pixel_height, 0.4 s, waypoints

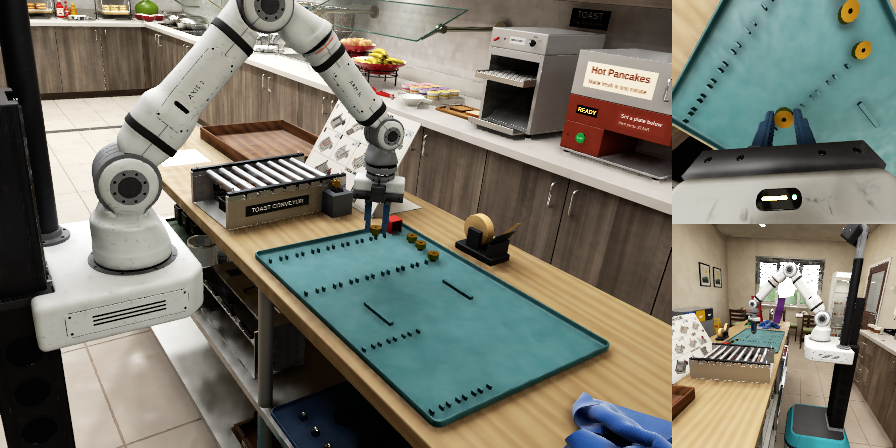R 123 526 1223, 1 100 0, 99 -1 -14, 26. Base. Camera 635, 2 39 92, 100 -6 0

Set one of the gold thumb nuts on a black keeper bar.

R334206134500415501474 B500500500
